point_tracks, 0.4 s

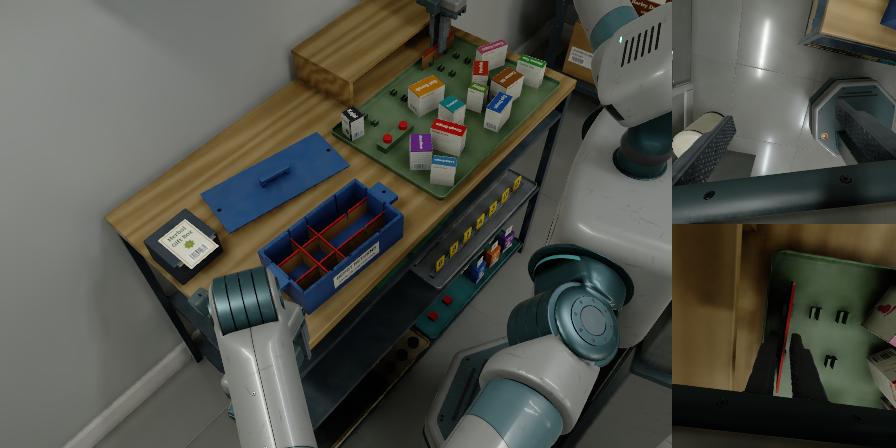R 285 -498 1665, 8 61 79, 73 51 -46, 16. L -77 243 851, 8 61 79, 39 -75 54, 128. Base. Camera 1087, -8 -61 -79
0: (439.7, 6.0, 1.570)
1: (432.0, 42.0, 1.674)
2: (442.4, 46.8, 1.657)
10: (266.9, 357.3, 0.756)
11: (302.6, 348.7, 0.891)
12: (257.1, 442.6, 0.811)
base: (0.000, 0.000, 0.000)

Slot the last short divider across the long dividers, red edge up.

0: (439.8, 7.0, 1.573)
1: (434.3, 44.0, 1.672)
2: (440.0, 46.6, 1.663)
10: (266.9, 357.5, 0.756)
11: (302.6, 348.9, 0.891)
12: (257.1, 442.7, 0.811)
base: (0.000, 0.000, 0.001)
